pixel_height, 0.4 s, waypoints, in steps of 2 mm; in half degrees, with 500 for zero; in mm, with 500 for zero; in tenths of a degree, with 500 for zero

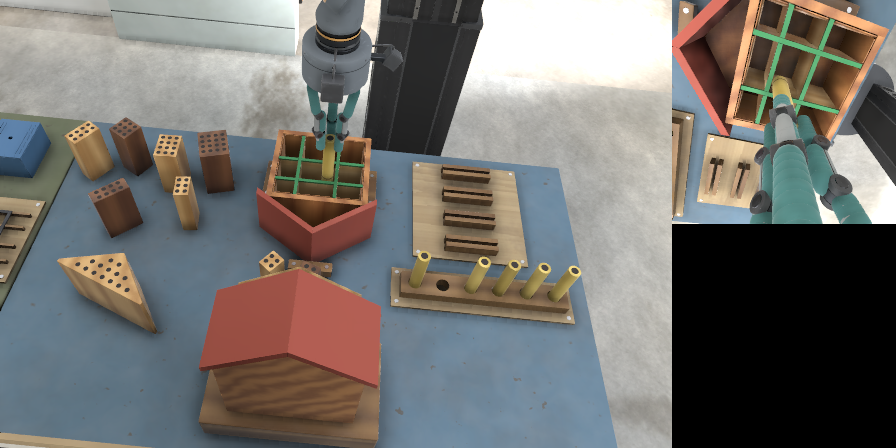R 30 672 654, 0 100 -1, -82 0 57, 19. Base. Camera 1666, 5 81 58, 100 -6 0

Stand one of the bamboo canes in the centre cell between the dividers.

R329157475501500500490 B500499500
